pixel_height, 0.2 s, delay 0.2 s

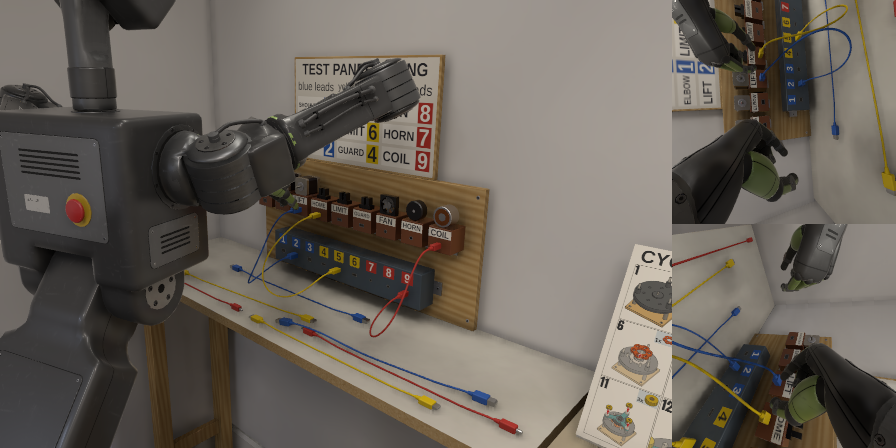R -108 293 1234, 54 71 45, -63 -1 78, 16, tips 15 25 124, 15 69 125, 6 43 74, -10 40 65, -21 39 59. L -328 327 1313, -7 71 70, -99 0 -10, 16, tips 15 -25 124, 15 -69 125, 6 -43 74, -10 -40 66, -21 -39 59. Base. Camera 509, 0 27 96, 100 -1 0

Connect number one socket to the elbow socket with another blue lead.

R296212206499535500499t500500500i500500500m500500500r500501501l500500500 L209219150500483500499t500500500i500500500m500500500r500500500l500500500
